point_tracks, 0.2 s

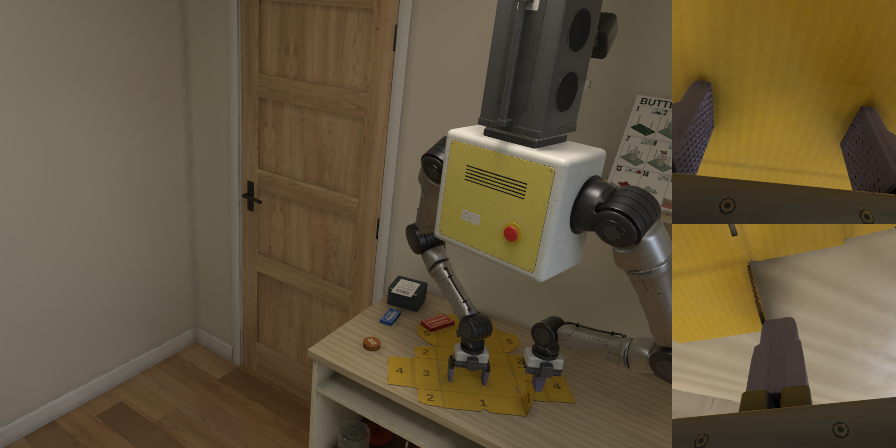R 567 451 1612, -5 92 38, 100 8 -6, 0. L 397 464 1735, -6 92 38, 100 8 -5, 90. Base. Camera 1076, 6 -92 -38
0: (544.7, 347.3, 1.567)
1: (532.9, 382.8, 1.613)
2: (540.1, 383.5, 1.612)
10: (471.8, 342.6, 1.690)
11: (484.3, 377.9, 1.732)
12: (447.7, 374.4, 1.738)
base: (0.000, 0.000, 0.000)

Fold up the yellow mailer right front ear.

0: (532.7, 348.9, 1.570)
1: (521.1, 384.3, 1.617)
2: (528.3, 385.0, 1.616)
10: (471.2, 345.5, 1.693)
11: (483.8, 380.6, 1.736)
12: (447.3, 377.1, 1.741)
